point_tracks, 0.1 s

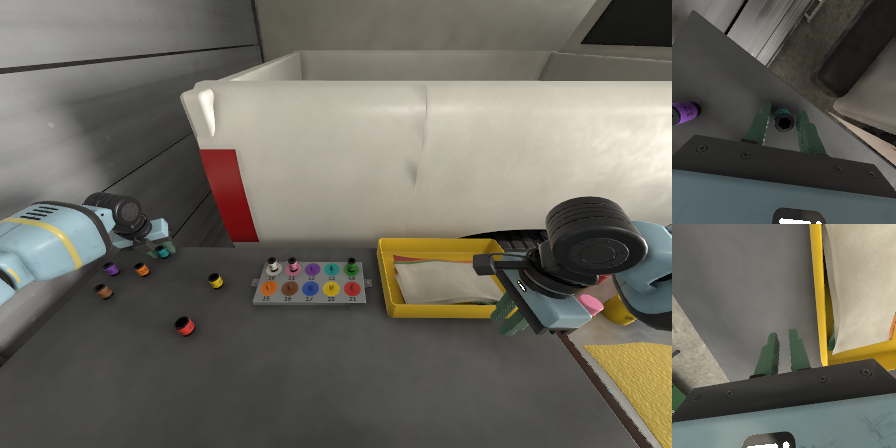R 295 173 395, 0 77 64, 0 -64 77, 15. L -519 82 671, -12 55 83, 91 -27 31, 36. Base. Head 0 40. Camera 515, 0 -77 -64
0: (542.6, 279.4, 0.319)
1: (508.3, 331.1, 0.382)
2: (496.7, 311.5, 0.409)
10: (137.2, 229.2, 0.572)
11: (172.4, 247.5, 0.680)
12: (150.9, 253.2, 0.663)
base: (0.000, 0.000, 0.000)
head: (-0.001, 0.697)

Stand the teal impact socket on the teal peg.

0: (542.6, 279.3, 0.319)
1: (508.3, 331.0, 0.382)
2: (496.6, 311.5, 0.409)
10: (137.2, 229.2, 0.572)
11: (170.8, 247.9, 0.679)
12: (152.4, 252.7, 0.664)
head: (-0.003, 0.697)
